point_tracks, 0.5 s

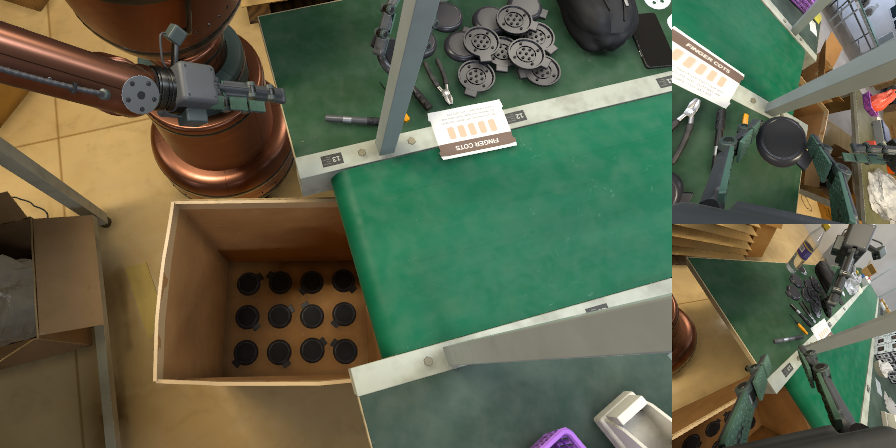R -129 -221 797, 69 -11 72, 71 -10 -69, 48. L 120 -325 832, -26 87 42, -81 4 -58, 82. Camera 1593, 2 -32 -95
0: (202.9, 92.8, 0.710)
1: (252.0, 104.9, 0.820)
2: (274.9, 93.7, 0.773)
10: (420.7, -21.4, 0.782)
11: (378.6, 44.0, 0.802)
12: (418.3, 54.2, 0.861)

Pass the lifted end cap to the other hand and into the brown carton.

0: (210.7, 87.8, 0.701)
1: (258.1, 88.2, 0.808)
2: (280.8, 75.2, 0.759)
10: (359.7, -6.5, 0.792)
11: (307.4, 44.8, 0.803)
12: (344.3, 66.0, 0.863)
